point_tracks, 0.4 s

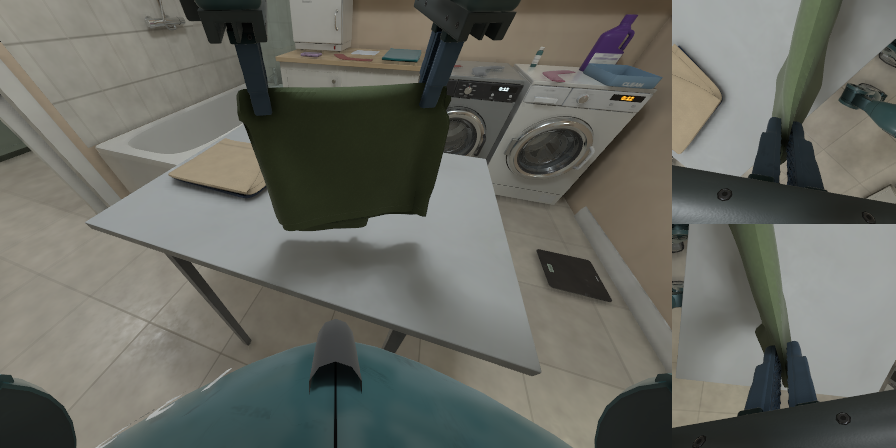R 121 -173 298, -3 56 83, -18 -82 55, 8. L -91 -151 274, -3 56 83, 17 82 -55, 8. Base. Head 0 45. Camera 1196, 0 -71 -71
0: (476.0, -48.1, 0.199)
1: (430.6, 98.2, 0.290)
2: (422.1, 87.6, 0.306)
10: (223.0, -58.1, 0.174)
11: (260.5, 105.0, 0.266)
12: (260.7, 93.4, 0.281)
base: (0.000, 0.000, 0.000)
head: (-0.001, 0.784)

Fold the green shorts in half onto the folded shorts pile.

0: (465.8, -50.7, 0.184)
1: (421.8, 102.8, 0.278)
2: (417.2, 91.3, 0.293)
10: (202.4, -54.9, 0.185)
11: (246.5, 99.3, 0.279)
12: (250.3, 89.1, 0.292)
base: (0.000, 0.000, 0.001)
head: (0.000, 0.784)
